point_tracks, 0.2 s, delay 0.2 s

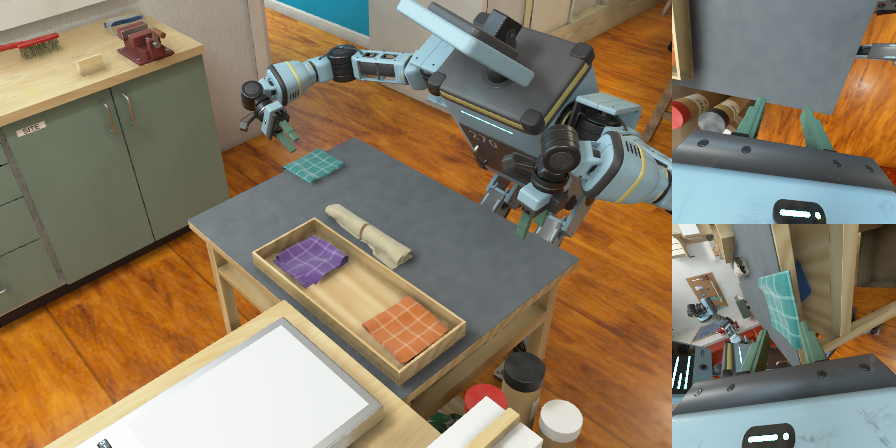R -127 -239 1943, 61 73 -31, -21 53 82, 41. L 409 4 1381, -5 69 72, 77 -43 47, 49. Base. Camera 1890, -6 -79 -62
0: (268.3, 114.4, 1.981)
1: (293.6, 135.3, 1.918)
2: (290.3, 148.3, 1.968)
10: (546.0, 182.8, 1.295)
11: (540.3, 217.9, 1.397)
12: (519.6, 232.4, 1.364)
base: (0.000, 0.000, 0.000)

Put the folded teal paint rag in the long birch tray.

0: (268.3, 126.8, 2.015)
1: (292.6, 139.9, 1.935)
2: (292.1, 155.5, 1.980)
10: (546.0, 182.8, 1.295)
11: (540.2, 218.0, 1.397)
12: (519.5, 232.4, 1.364)
